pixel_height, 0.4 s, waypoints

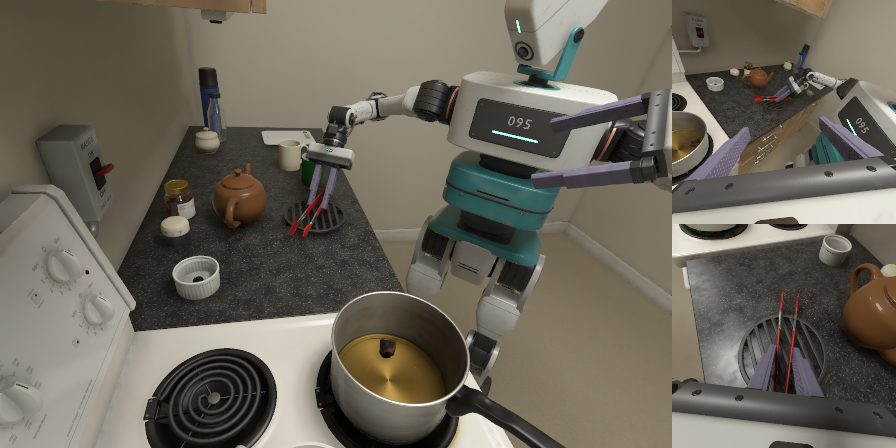R -13 484 860, -19 80 -57, -95 0 32, 30. L 364 173 533, -61 49 63, 46 -42 78, 128. Camera 524, 4 54 84, 100 -8 0

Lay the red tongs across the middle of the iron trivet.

R316204033500500500535
